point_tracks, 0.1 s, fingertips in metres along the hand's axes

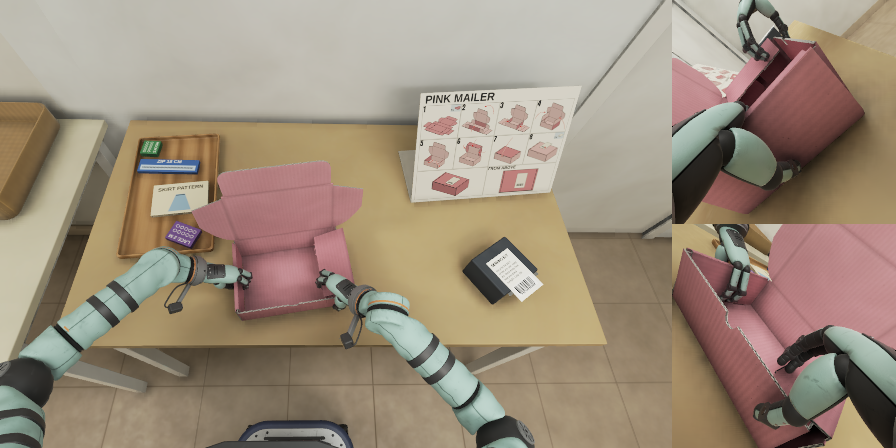R -17 162 856, -28 39 88, -55 -81 19, 47, tips 12 9 104, 18 69 105, 4 69 105. L -234 152 914, 18 46 87, -96 27 6, 5, tips 11 -31 103, 17 -48 104, 3 -50 104. Base. Camera 897, 4 -49 -87
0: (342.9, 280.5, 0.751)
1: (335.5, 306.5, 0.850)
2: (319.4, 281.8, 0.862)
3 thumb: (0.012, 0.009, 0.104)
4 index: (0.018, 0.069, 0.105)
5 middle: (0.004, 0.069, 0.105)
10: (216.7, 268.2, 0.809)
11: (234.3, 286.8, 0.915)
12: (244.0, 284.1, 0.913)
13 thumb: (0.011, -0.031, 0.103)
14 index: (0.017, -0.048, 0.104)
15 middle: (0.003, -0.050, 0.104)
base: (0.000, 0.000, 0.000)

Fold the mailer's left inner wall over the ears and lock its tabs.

0: (342.6, 279.2, 0.754)
1: (335.3, 305.4, 0.852)
2: (319.4, 280.9, 0.865)
3 thumb: (0.012, 0.010, 0.104)
5 middle: (0.004, 0.067, 0.105)
10: (217.1, 267.5, 0.813)
11: (235.7, 285.5, 0.919)
12: (243.4, 283.4, 0.918)
13 thumb: (0.015, -0.043, 0.099)
14 index: (0.017, -0.042, 0.102)
15 middle: (0.003, -0.048, 0.103)
